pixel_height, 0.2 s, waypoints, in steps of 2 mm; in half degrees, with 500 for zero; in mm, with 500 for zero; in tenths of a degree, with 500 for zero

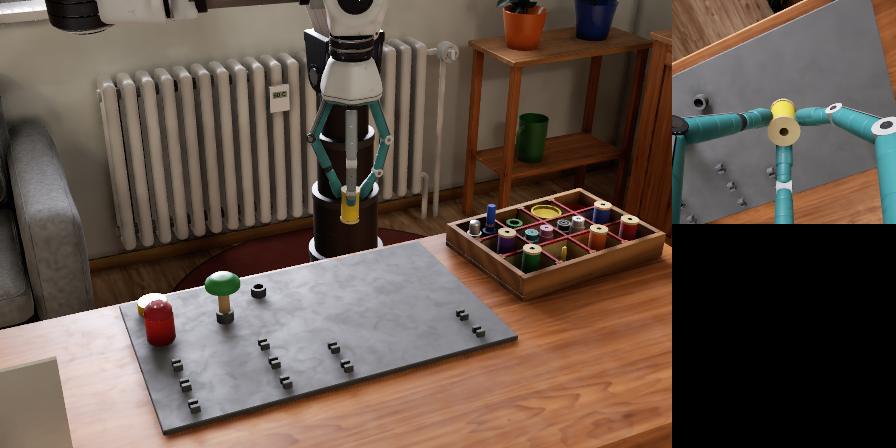R 18 528 1104, 0 100 0, 87 0 -50, 22, tips 0 -18 198, 15 9 199, -15 9 199. Base. Camera 1534, 0 46 89, 100 1 0

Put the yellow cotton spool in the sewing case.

R395193500500500499485t500510497i486491495m514491494 B500500500
